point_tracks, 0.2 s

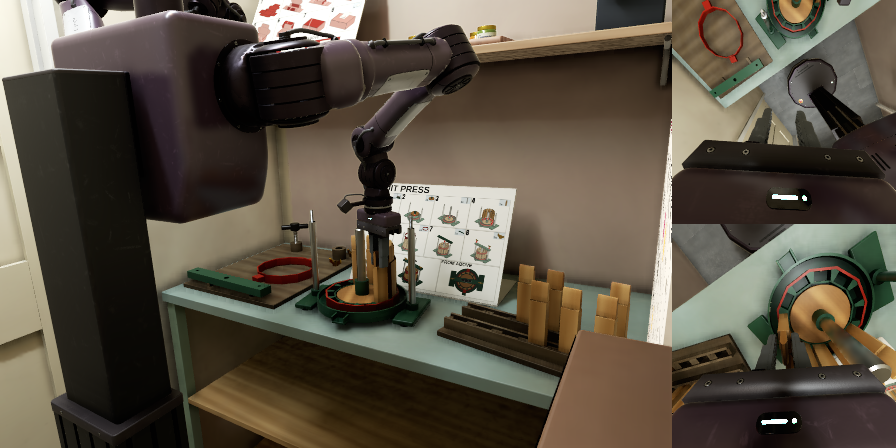R 103 87 1113, 5 97 23, -54 -17 83, 20. L -219 -224 1044, 5 97 23, 31 21 -93, 34. Base. Camera 495, -5 -97 -23
0: (377.1, 210.1, 1.085)
1: (383.8, 261.9, 1.097)
2: (373.4, 257.9, 1.129)
10: (230.3, 64.6, 1.016)
11: (237.5, 121.7, 1.019)
12: (234.7, 121.5, 1.069)
base: (0.000, 0.000, 0.000)

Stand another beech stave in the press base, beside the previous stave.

0: (376.8, 206.7, 1.083)
1: (383.6, 258.6, 1.094)
2: (373.2, 254.7, 1.127)
10: (230.3, 64.6, 1.015)
11: (237.4, 121.7, 1.019)
12: (234.6, 121.5, 1.069)
